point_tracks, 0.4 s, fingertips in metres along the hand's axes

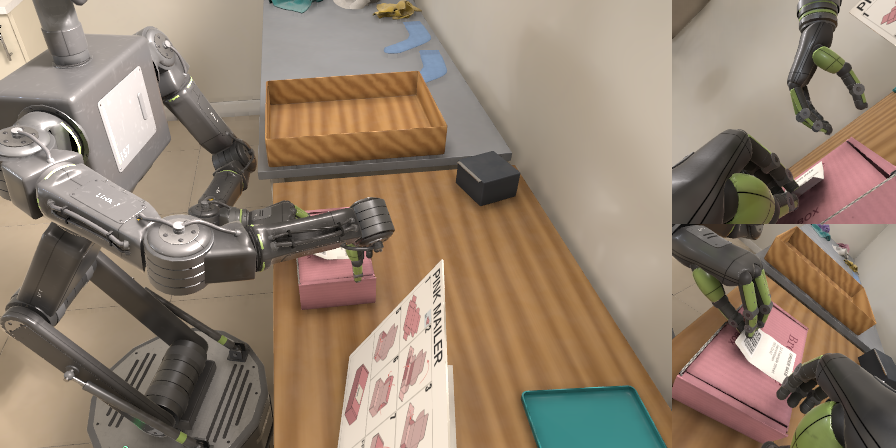R 40 80 1082, 2 77 64, -4 -64 77, 44, tips 15 18 124, 21 77 126, 4 76 125, -13 77 122, -27 79 109. L -54 39 1174, 73 49 48, -68 60 42, 0, tips 15 -42 125, 22 -53 126, 4 -53 125, -12 -48 121, -27 -50 109. Base. Camera 1639, -3 -78 -62
0: (355.4, 216.4, 1.005)
1: (356.5, 275.8, 1.057)
2: (354.4, 253.0, 1.106)
3 thumb: (0.015, 0.018, 0.124)
4 index: (0.021, 0.077, 0.126)
5 middle: (0.004, 0.076, 0.125)
6 ring: (-0.013, 0.077, 0.122)
7 little: (-0.027, 0.079, 0.109)
10: (264.8, 212.9, 1.116)
11: (306.4, 244.0, 1.178)
12: (312.7, 238.5, 1.169)
13 thumb: (0.015, -0.042, 0.125)
14 index: (0.022, -0.053, 0.126)
15 middle: (0.004, -0.053, 0.125)
16 ring: (-0.012, -0.048, 0.121)
17 little: (-0.027, -0.050, 0.109)
base: (0.000, 0.000, 0.000)

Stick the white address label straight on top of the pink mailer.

0: (355.4, 216.2, 1.005)
1: (356.6, 275.8, 1.057)
2: (354.5, 252.8, 1.107)
5 middle: (0.004, 0.077, 0.125)
10: (265.3, 213.0, 1.117)
11: (306.7, 244.1, 1.179)
12: (313.0, 238.7, 1.170)
13 thumb: (0.015, -0.056, 0.120)
14 index: (0.020, -0.044, 0.123)
15 middle: (0.004, -0.046, 0.122)
16 ring: (-0.012, -0.047, 0.121)
